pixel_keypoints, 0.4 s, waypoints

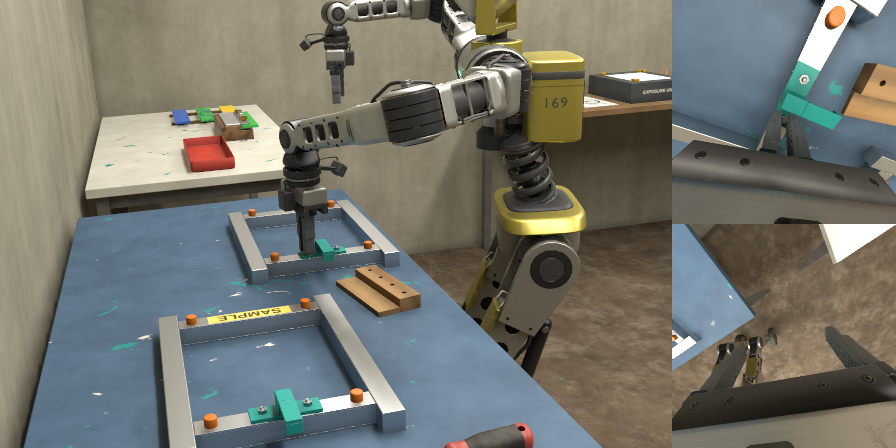R 7 -339 2045, 5 95 31, 9 -31 95, 110. L -55 40 1458, 5 95 31, 42 26 -87, 9. Base. Camera 533, -5 -95 -31

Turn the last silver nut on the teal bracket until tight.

R500238500500313500504301500 L467438500467533503473528497 B500500500
